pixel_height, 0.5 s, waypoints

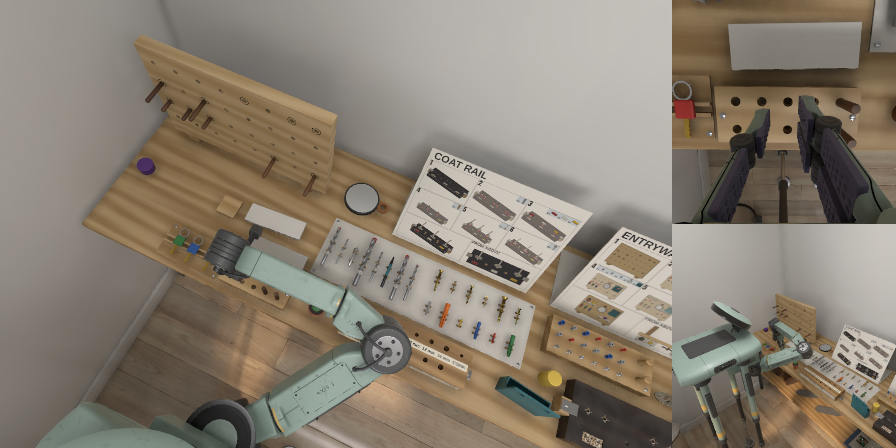R -146 988 304, 8 98 17, 91 0 -41, 26. Base. Camera 1100, 6 92 40, 100 -7 0

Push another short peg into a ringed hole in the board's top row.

R261284105480501509500 B500500500
